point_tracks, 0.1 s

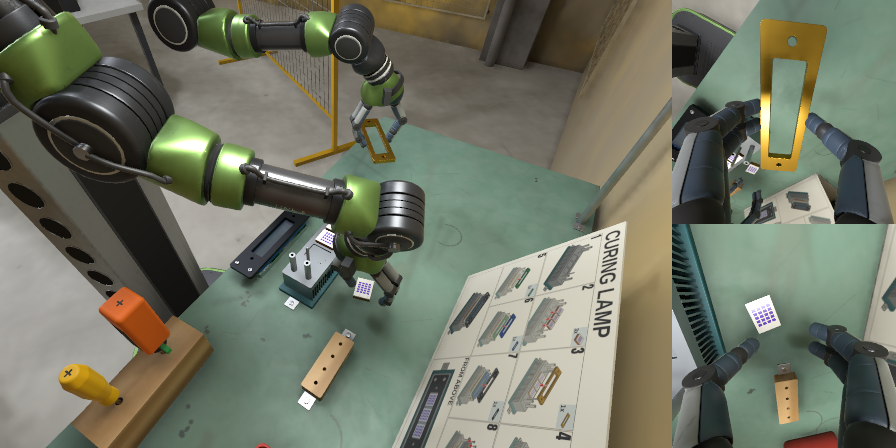R 60 119 648, 18 66 73, 85 27 -46, 54, tips 0 -36 145, 12 35 147, -12 35 147. L 93 -201 803, -3 67 74, 99 -10 13, 44, tips 0 31 145, 12 -31 146, -12 -31 146. Base. Camera 622, 1 -67 -74
0: (358.3, 247.8, 0.560)
1: (349.9, 280.1, 0.665)
2: (385.0, 293.8, 0.631)
3: (0.000, -0.036, 0.145)
4: (0.012, 0.035, 0.147)
5: (-0.012, 0.035, 0.147)
10: (381.6, 86.4, 0.714)
11: (388.4, 135.4, 0.807)
12: (361.4, 137.3, 0.798)
13: (0.000, 0.031, 0.145)
14: (0.012, -0.031, 0.146)
15: (-0.012, -0.031, 0.146)
base: (0.000, 0.000, 0.000)

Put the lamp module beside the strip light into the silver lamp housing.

0: (360.5, 243.1, 0.562)
1: (354.0, 270.4, 0.673)
2: (379.9, 295.8, 0.628)
4: (0.012, 0.036, 0.147)
5: (-0.012, 0.036, 0.147)
10: (381.7, 86.0, 0.713)
11: (385.4, 135.2, 0.805)
12: (364.6, 136.7, 0.799)
13: (0.000, 0.014, 0.140)
14: (0.012, -0.016, 0.143)
15: (-0.012, -0.016, 0.143)
